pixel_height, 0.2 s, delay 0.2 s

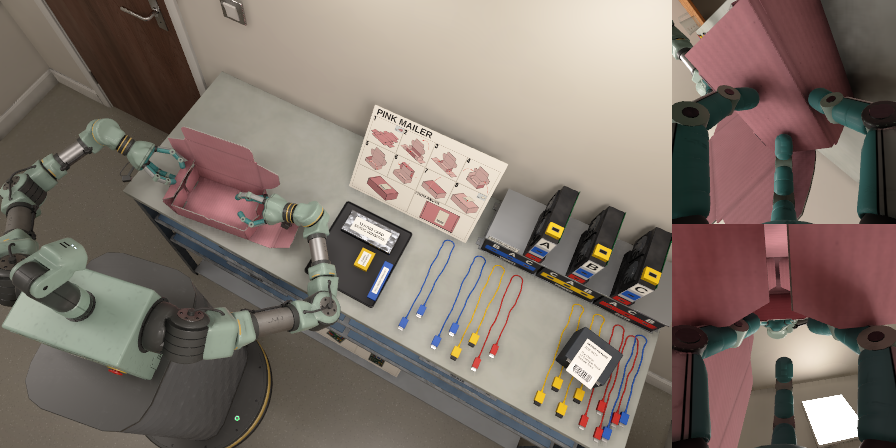R -287 1394 699, -92 24 31, -39 -52 -76, 48, tips 0 -32 147, 28 16 146, -28 16 147. L -510 1392 801, 79 52 -31, -49 85 19, 50, tips 0 33 146, 29 -16 146, -29 -17 146. Base. Camera 1492, 0 91 41, 100 0 0

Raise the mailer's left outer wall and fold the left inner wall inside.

R243205087501500501509t500497501i513496501m500500500 L186179087515500538499t500500500i500500500m500500499 B500500500
